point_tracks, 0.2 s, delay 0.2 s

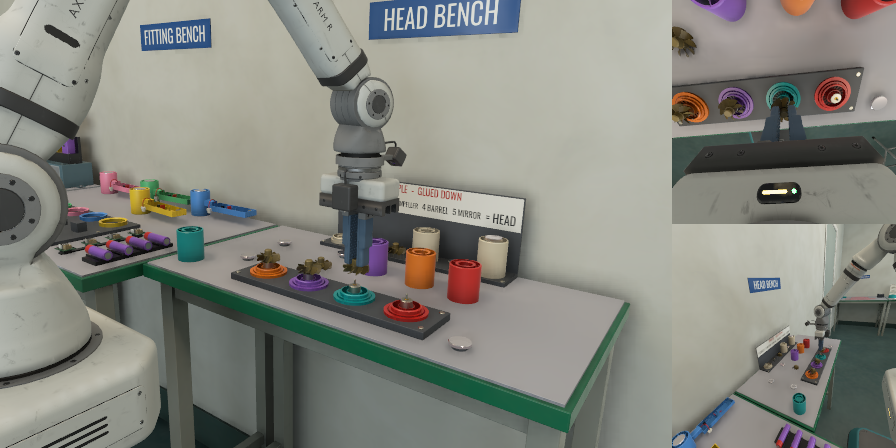R 31 48 787, -2 97 24, 79 16 -59, 11. Camera 315, 2 -97 -24
0: (358.4, 175.9, 0.759)
1: (347.3, 253.3, 0.797)
2: (364.4, 257.4, 0.778)

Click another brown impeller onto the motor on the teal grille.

0: (357.1, 184.6, 0.763)
1: (349.2, 262.0, 0.797)
2: (360.1, 264.8, 0.785)
